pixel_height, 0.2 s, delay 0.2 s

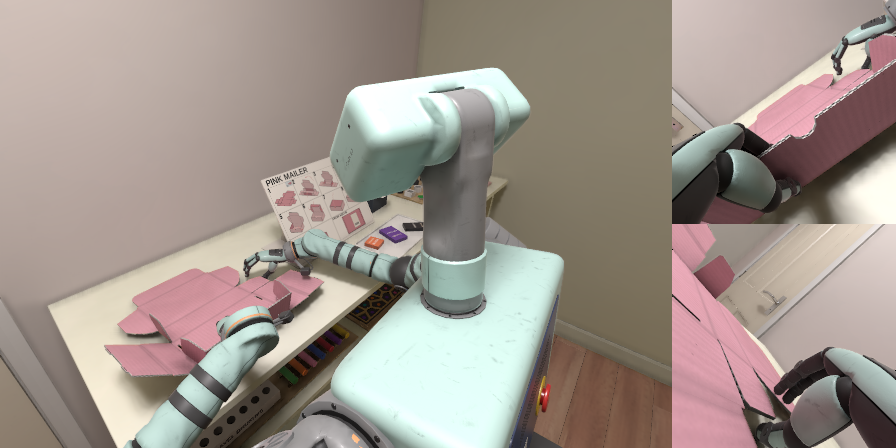R -243 607 803, -57 82 -8, -81 -58 -12, 31, tips 12 17 105, 17 61 106, 3 61 105. L -209 563 506, -1 96 27, 80 17 -58, 0, tips 13 -36 103, 18 -45 105, 4 -47 104. Base. Camera 632, 0 47 88, 100 0 0

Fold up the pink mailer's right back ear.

R246273050501501490501t501500500i500500500m500500500 L240358023500500500500t506467478i497526485m501511494 B500500500
